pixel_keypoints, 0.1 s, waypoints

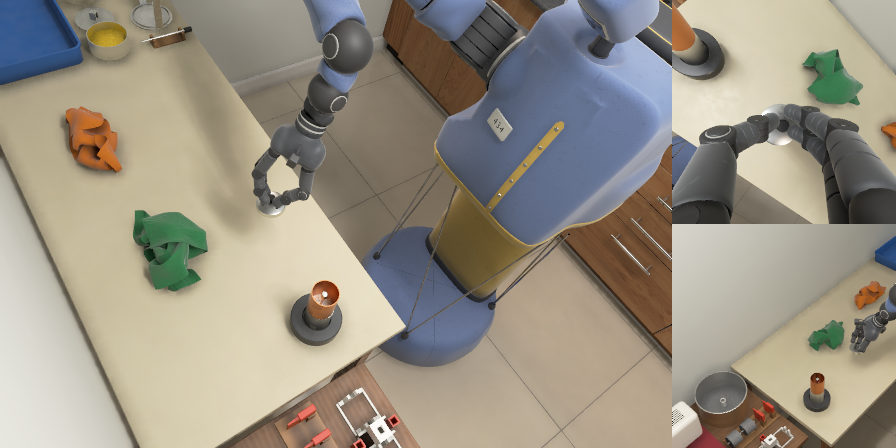R -136 -60 1117, -46 70 55, -87 -48 -12, 6, tips 0 -17 176, 15 8 177, -15 15 178. Base. Camera 1113, 17 -52 -84

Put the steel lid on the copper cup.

R486430456467501457458495457t500504499i500501500m500495498 B499500500
